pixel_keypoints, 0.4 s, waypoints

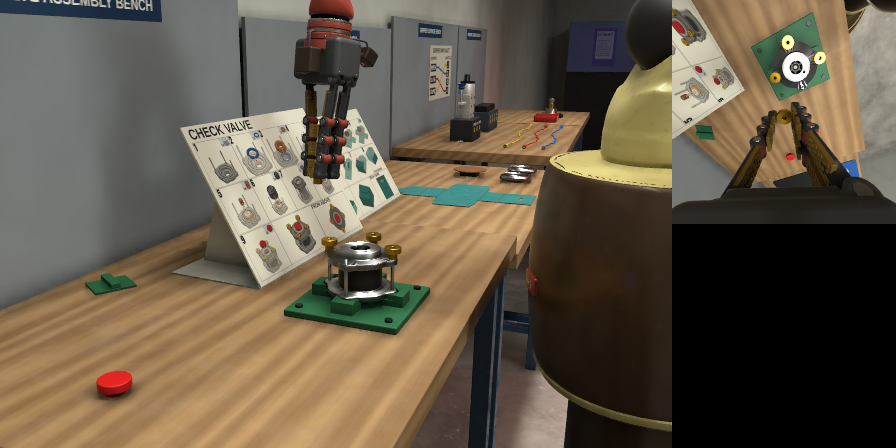R -26 -89 958, -8 99 15, 70 16 -70, 23. Base. Camera 390, 0 -97 -26

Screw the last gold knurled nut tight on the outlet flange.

R515375487502496480514499498 B501500500
